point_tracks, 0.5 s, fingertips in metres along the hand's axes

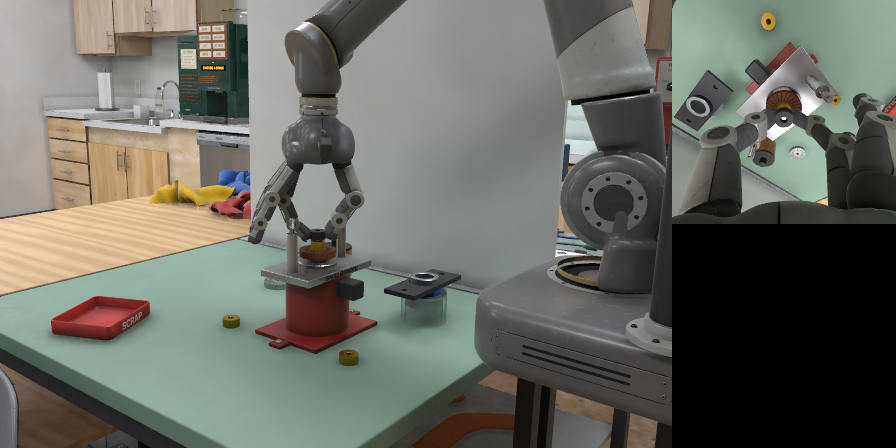R -29 5 1090, -1 98 22, -100 1 -9, 18, tips 0 -22 175, 30 98 175, 0 20 178, -30 98 175. Camera 415, 1 -98 -22
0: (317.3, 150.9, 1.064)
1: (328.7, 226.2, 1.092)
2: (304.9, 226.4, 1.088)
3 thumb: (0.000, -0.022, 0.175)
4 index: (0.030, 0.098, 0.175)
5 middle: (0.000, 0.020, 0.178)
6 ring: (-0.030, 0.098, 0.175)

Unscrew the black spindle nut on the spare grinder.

0: (317.2, 150.5, 1.064)
1: (331.0, 224.8, 1.099)
2: (302.8, 227.1, 1.081)
3 thumb: (0.000, -0.028, 0.175)
4 index: (0.030, 0.099, 0.175)
5 middle: (0.000, 0.025, 0.178)
6 ring: (-0.030, 0.101, 0.174)
